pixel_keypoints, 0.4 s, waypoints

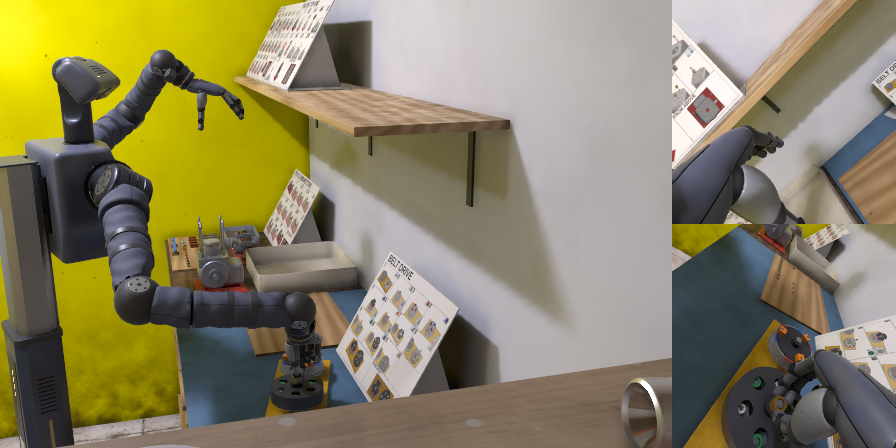R -87 336 1589, 0 97 25, 3 -25 97, 11, tips 12 33 123, 23 61 125, 6 59 123, -10 40 63, -21 39 57. L -329 -294 2043, 24 91 34, -96 28 -5, 96, tips 15 12 123, 21 -106 124, 4 -106 125, -13 -107 122, -28 -104 102. Camera 1609, -1 -97 -26

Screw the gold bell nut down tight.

R458648501457725507464721495t507520493i499490497m500494498r500500495l501500497 L372284501365353501404337501
